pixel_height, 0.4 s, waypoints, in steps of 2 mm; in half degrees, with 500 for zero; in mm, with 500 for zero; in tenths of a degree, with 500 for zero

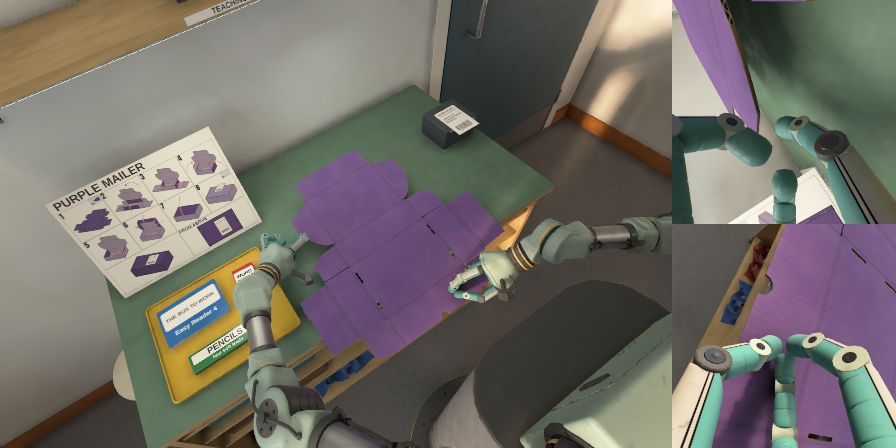R 185 848 369, -75 65 -12, -45 -38 80, 5, tips 0 -11 146, 10 5 147, -8 6 146. L -220 810 520, 23 45 87, 6 88 -47, 9, tips 0 0 147, 17 -9 108, -17 -9 108. Base. Camera 1670, -11 82 57, 99 13 0

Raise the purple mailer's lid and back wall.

R454277427500508502501t500500501i500500500m498499501 L301229430500500500501t500500501i500500500m500500501 B500500500
